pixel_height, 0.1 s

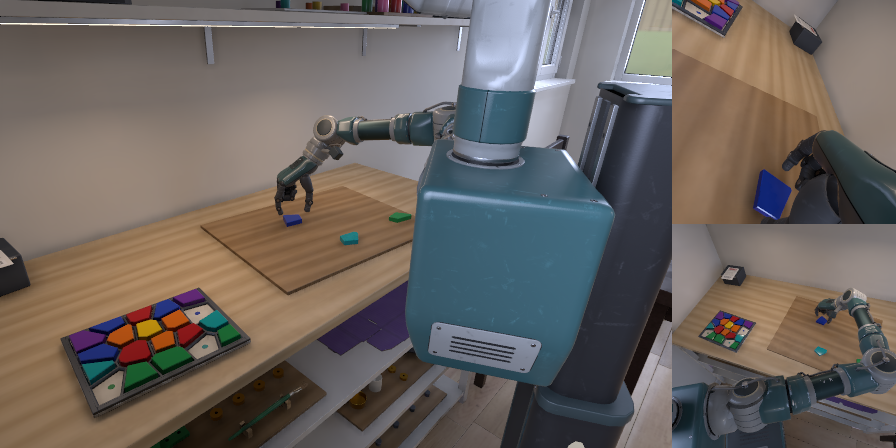R -101 453 1060, 0 100 0, -95 0 -32, 37, tips 15 11 125, 15 82 125, 7 43 74, -10 40 66, -21 39 59. Base. Camera 503, 1 42 91, 100 -2 0

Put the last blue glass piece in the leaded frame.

R291211038499499501497t500504500i500497500m500500499l500500500 B500500500
